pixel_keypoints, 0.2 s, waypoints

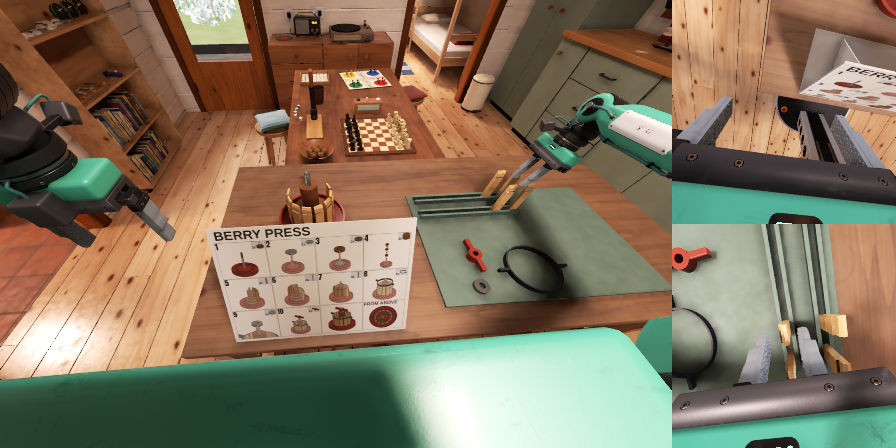R 566 -139 684, -34 60 73, -8 -79 61, 30. L -320 17 340, 0 62 79, 100 -7 5, 110. Base. Camera 615, 0 -62 -79

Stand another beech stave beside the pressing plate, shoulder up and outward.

R719389524683444524675431516 L211421500334511500245519501 B500500500
